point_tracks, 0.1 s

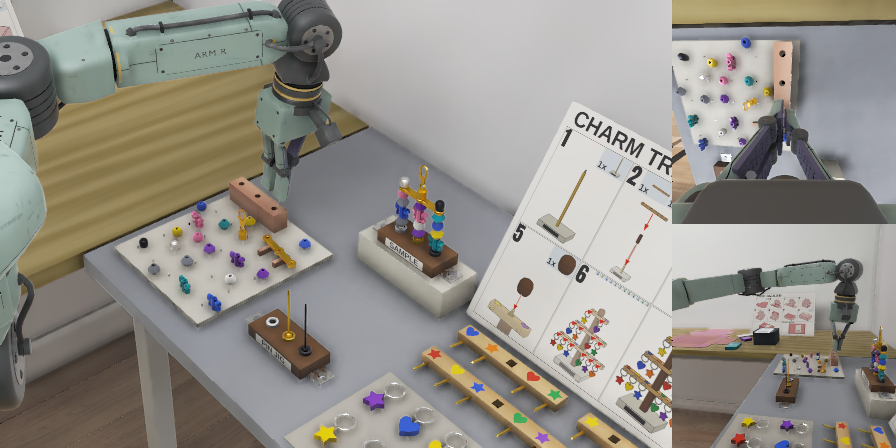R -78 -57 1480, -18 76 62, 75 -31 59, 1. Base. Camera 935, 2 -79 -61
0: (291.9, 108.7, 1.405)
1: (272.4, 183.3, 1.473)
2: (284.3, 179.0, 1.486)
base: (0.000, 0.000, 0.000)

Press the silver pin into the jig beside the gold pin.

0: (292.1, 101.1, 1.399)
1: (272.9, 176.3, 1.468)
2: (284.4, 172.1, 1.480)
